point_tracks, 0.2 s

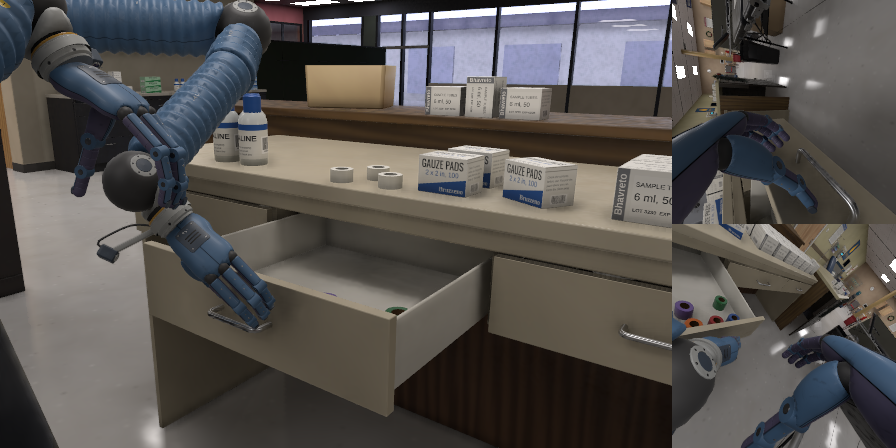R -253 -39 672, 0 97 26, 96 8 -29, 116, tips 15 -27 139, 23 111 142, 6 111 142, -11 112 137. L -148 121 845, 40 68 61, -63 -28 72, 85, tips 15 9 141, 23 -92 142, 6 -91 142, -10 -92 138. Camera 432, 0 -96 -26
0: (114.7, 88.5, 0.641)
1: (78.4, 187.5, 0.692)
2: (174.2, 194.4, 0.653)
3: (0.015, -0.027, 0.139)
4: (0.023, 0.111, 0.142)
5: (0.006, 0.111, 0.142)
6: (-0.011, 0.112, 0.137)
10: (193.5, 251.5, 0.772)
11: (220.7, 290.4, 0.883)
12: (256.0, 316.8, 0.807)
13: (0.015, 0.009, 0.141)
14: (0.023, -0.092, 0.142)
15: (0.006, -0.091, 0.142)
16: (-0.010, -0.092, 0.138)

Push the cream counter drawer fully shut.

0: (114.9, 88.7, 0.641)
1: (78.5, 187.7, 0.692)
2: (174.4, 194.6, 0.653)
10: (201.2, 249.0, 0.782)
11: (227.1, 287.9, 0.893)
12: (262.5, 313.6, 0.818)
